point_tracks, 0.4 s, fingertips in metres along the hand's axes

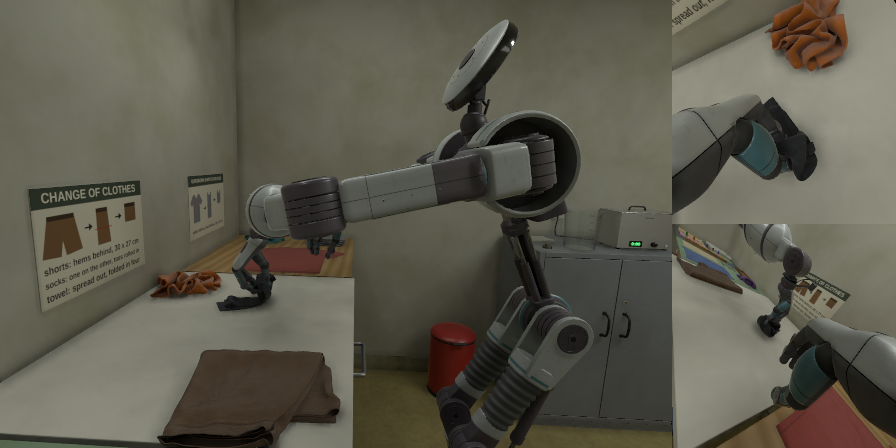R -54 109 1458, -27 96 -8, -70 -26 -67, 46, tips 22 25 153, 30 91 154, 6 91 154. L -245 202 1205, 37 89 28, 88 -43 21, 7, tips 21 -35 154, 30 -62 155, 10 -63 155. Base. Camera 1291, 2 -99 -16
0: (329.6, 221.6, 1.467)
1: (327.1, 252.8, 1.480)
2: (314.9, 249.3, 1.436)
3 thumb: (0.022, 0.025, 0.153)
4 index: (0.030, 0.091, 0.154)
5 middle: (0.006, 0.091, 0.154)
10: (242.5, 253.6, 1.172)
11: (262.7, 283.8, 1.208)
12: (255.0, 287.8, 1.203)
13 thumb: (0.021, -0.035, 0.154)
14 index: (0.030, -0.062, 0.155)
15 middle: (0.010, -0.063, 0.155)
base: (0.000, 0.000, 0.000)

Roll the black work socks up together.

0: (329.7, 221.6, 1.467)
1: (327.1, 252.8, 1.479)
2: (315.0, 249.4, 1.436)
4 index: (0.029, 0.092, 0.154)
10: (229.5, 260.8, 1.157)
11: (257.1, 285.0, 1.201)
12: (252.3, 289.2, 1.198)
13 thumb: (0.026, -0.079, 0.137)
14 index: (0.029, -0.037, 0.142)
15 middle: (0.007, -0.050, 0.148)
